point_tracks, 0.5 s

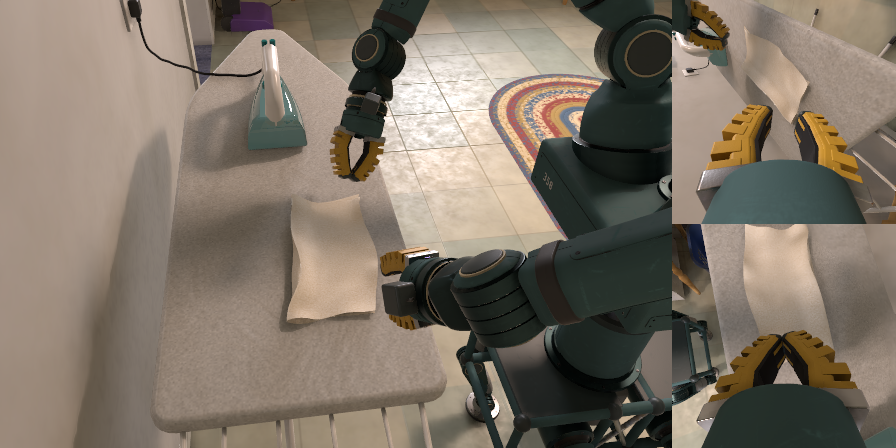R 23 -83 917, -24 97 4, -95 -22 -22, 0. L 76 75 674, -35 5 93, 15 99 0, 28. Camera 1514, 0 -73 -68
0: (366.7, 100.4, 0.912)
1: (355.0, 173.7, 0.919)
2: (343.5, 170.7, 0.915)
10: (452.9, 291.5, 0.562)
11: (401.2, 304.7, 0.674)
12: (395.2, 265.4, 0.674)

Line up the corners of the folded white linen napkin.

0: (363.7, 121.0, 0.923)
1: (353.1, 193.4, 0.930)
2: (341.5, 190.7, 0.932)
10: (452.6, 291.8, 0.562)
11: (400.9, 304.3, 0.674)
12: (395.1, 266.3, 0.674)
